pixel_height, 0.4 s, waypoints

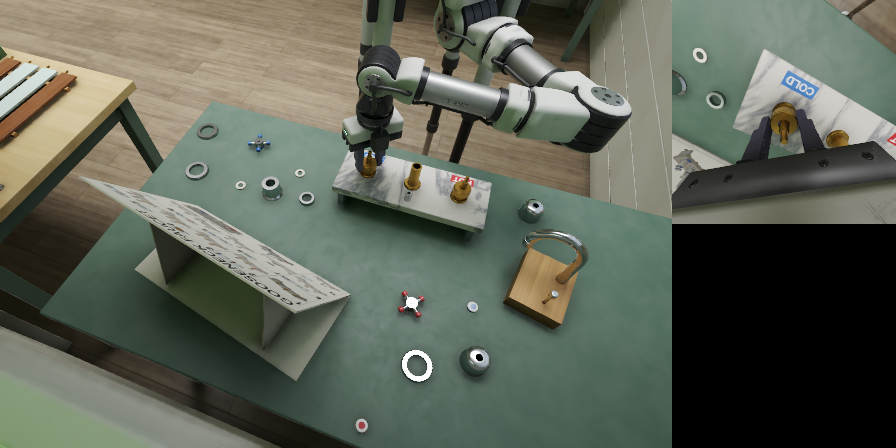R 69 611 553, -1 100 1, 93 0 36, 35. Base. Camera 719, 0 84 54, 100 0 0

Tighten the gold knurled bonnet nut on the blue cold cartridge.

R368161108500495500513 B500500500
